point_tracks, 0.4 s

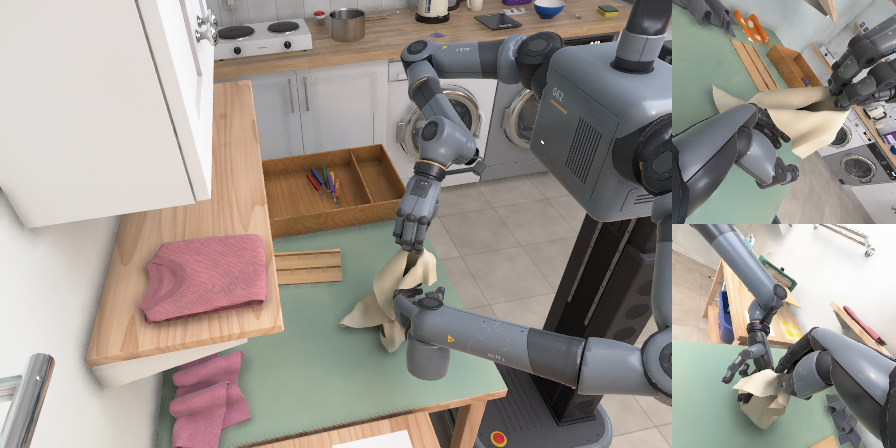R 166 42 961, -4 85 52, -50 43 -75, 0, tips 15 45 121, 24 56 124, 6 57 124, -13 52 121. L 197 142 1007, 63 -32 71, 76 5 -65, 36, tips 17 -21 124, 26 -73 125, 6 -73 125, -13 -40 66. Base. Camera 1699, -5 -77 -64
0: (424.5, 191.5, 0.898)
1: (418.1, 241.3, 0.968)
2: (414.5, 245.9, 0.953)
3: (0.015, 0.045, 0.121)
4: (0.024, 0.056, 0.124)
5: (0.006, 0.057, 0.124)
6: (-0.013, 0.052, 0.121)
10: (397.0, 314.6, 0.922)
11: (438.7, 291.0, 0.989)
12: (415.6, 287.4, 1.026)
13: (0.017, -0.021, 0.124)
14: (0.026, -0.073, 0.125)
15: (0.006, -0.073, 0.125)
16: (-0.013, -0.040, 0.066)
base: (0.000, 0.000, 0.000)

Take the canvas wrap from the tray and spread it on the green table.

0: (424.7, 191.4, 0.898)
1: (418.3, 241.3, 0.968)
2: (414.7, 245.9, 0.953)
3: (0.020, 0.062, 0.113)
4: (0.023, 0.043, 0.119)
5: (0.006, 0.051, 0.121)
10: (397.2, 304.6, 0.905)
11: (439.8, 281.3, 0.972)
12: (416.1, 277.9, 1.008)
16: (-0.013, -0.040, 0.067)
